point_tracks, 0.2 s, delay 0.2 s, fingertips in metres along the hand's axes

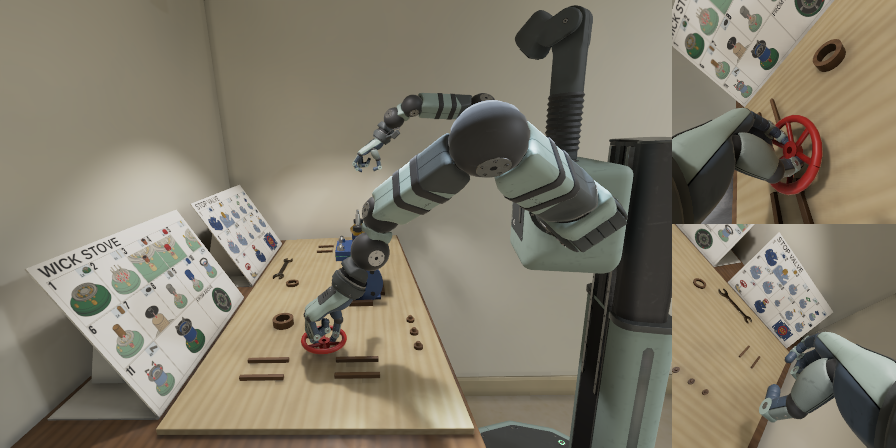R 111 -181 1179, 7 97 24, -99 4 11, 22, tips 14 15 90, 13 64 91, 5 37 62, -8 34 56. L -23 227 652, 8 97 24, 99 -10 10, 8, tips 12 -24 104, 14 -54 105, 5 -37 54, -8 -34 49. Base. Camera 417, -6 -97 -24
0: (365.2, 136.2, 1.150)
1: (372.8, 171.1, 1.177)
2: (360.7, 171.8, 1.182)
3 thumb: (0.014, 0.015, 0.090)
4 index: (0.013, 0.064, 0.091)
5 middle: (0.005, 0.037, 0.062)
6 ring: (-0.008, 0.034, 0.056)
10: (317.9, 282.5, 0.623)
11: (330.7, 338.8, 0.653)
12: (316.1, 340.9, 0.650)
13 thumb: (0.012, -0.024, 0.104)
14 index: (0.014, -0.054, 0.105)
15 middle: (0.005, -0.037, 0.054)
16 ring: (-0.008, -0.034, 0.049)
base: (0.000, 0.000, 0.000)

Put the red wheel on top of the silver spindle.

0: (365.3, 136.2, 1.150)
1: (372.8, 171.1, 1.177)
2: (360.8, 171.8, 1.182)
10: (315.8, 252.3, 0.613)
11: (326.3, 311.6, 0.641)
12: (315.8, 312.4, 0.641)
13 thumb: (0.015, -0.040, 0.099)
14 index: (0.015, -0.039, 0.100)
15 middle: (0.005, -0.038, 0.053)
16 ring: (-0.008, -0.035, 0.048)
